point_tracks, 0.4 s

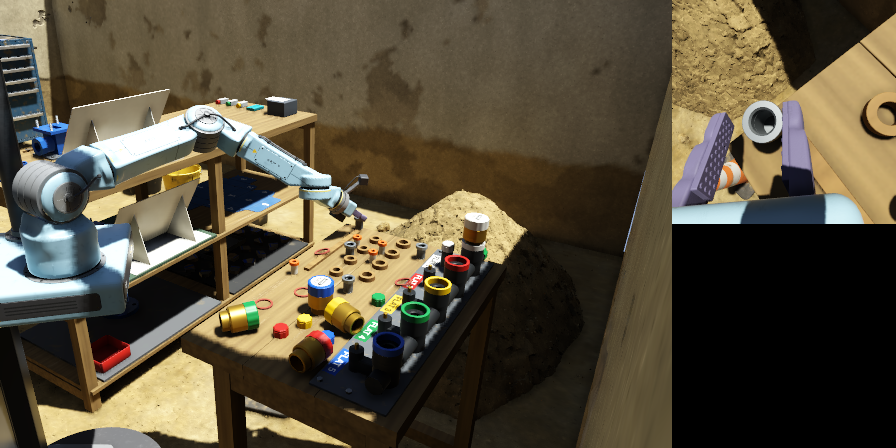R 73 -20 1587, 67 41 62, 51 37 -78, 40. Base. Camera 674, 3 -91 -41
0: (332.4, 197.7, 1.512)
1: (354.9, 212.2, 1.610)
2: (366.2, 219.7, 1.564)
base: (0.000, 0.000, 0.000)

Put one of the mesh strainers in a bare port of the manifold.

0: (332.5, 197.2, 1.513)
1: (355.9, 212.7, 1.606)
2: (364.8, 218.6, 1.569)
